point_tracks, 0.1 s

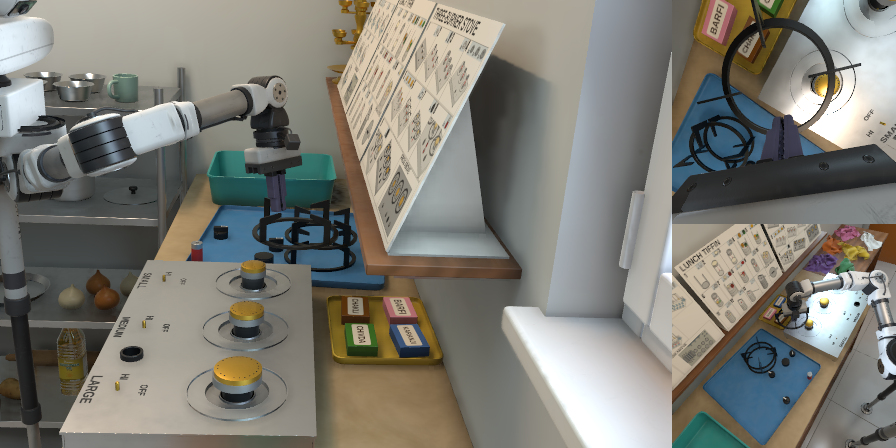R -116 -38 1493, 8 97 22, -69 22 -69, 3. Base. Camera 667, 5 -94 -33
0: (271.2, 144.9, 1.466)
1: (281.6, 203.0, 1.501)
2: (273.0, 205.3, 1.485)
base: (0.000, 0.000, 0.000)

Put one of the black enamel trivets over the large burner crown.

0: (265.2, 152.5, 1.414)
1: (275.5, 212.8, 1.447)
2: (267.7, 214.9, 1.433)
